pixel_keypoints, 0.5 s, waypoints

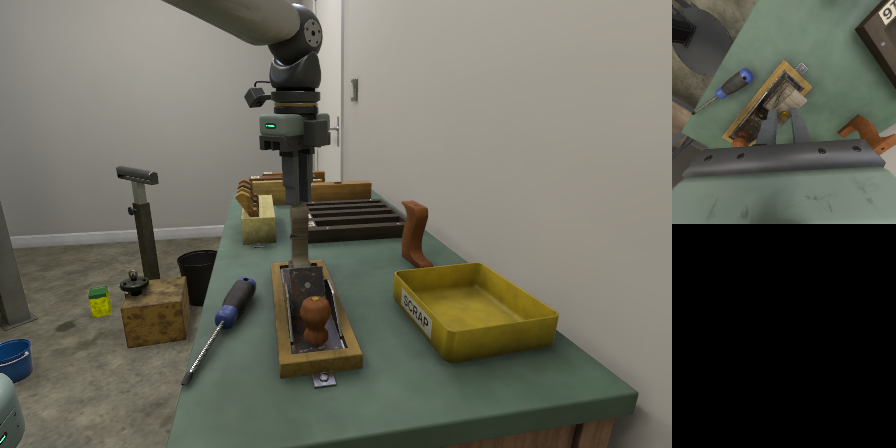R -58 -44 602, 0 95 30, 54 -25 80, 19. Camera 287, 0 -95 -30

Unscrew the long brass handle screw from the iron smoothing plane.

R460335501449456530474457471
